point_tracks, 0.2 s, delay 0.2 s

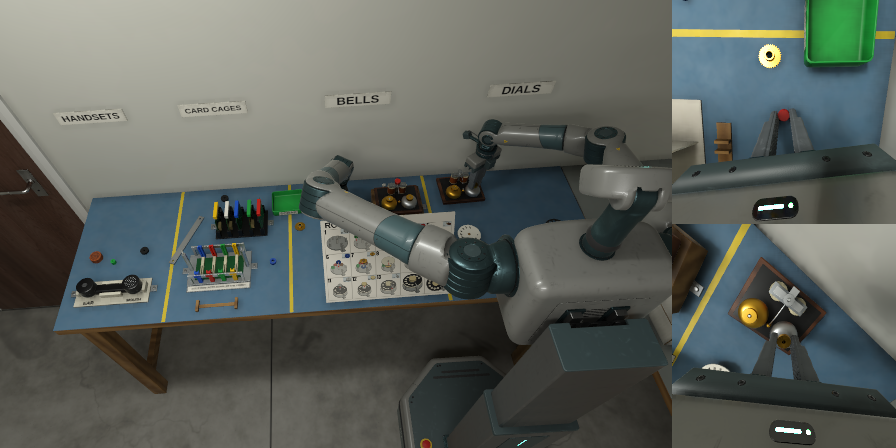R 525 -154 1754, 3 58 81, 82 -48 31, 25. L -31 -30 1746, -18 61 77, -24 -79 57, 21. Base. Camera 1421, -2 -58 -81
0: (480.8, 160.6, 1.656)
1: (469.2, 185.1, 1.747)
2: (477.8, 179.9, 1.761)
10: (332.6, 194.2, 1.654)
11: (325.7, 211.0, 1.758)
12: (328.2, 219.4, 1.734)
base: (0.000, 0.000, 0.000)

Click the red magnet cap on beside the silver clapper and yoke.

0: (480.6, 161.4, 1.659)
1: (471.5, 184.3, 1.754)
2: (475.3, 182.0, 1.760)
10: (332.6, 194.3, 1.654)
11: (326.3, 213.2, 1.752)
12: (327.5, 217.3, 1.741)
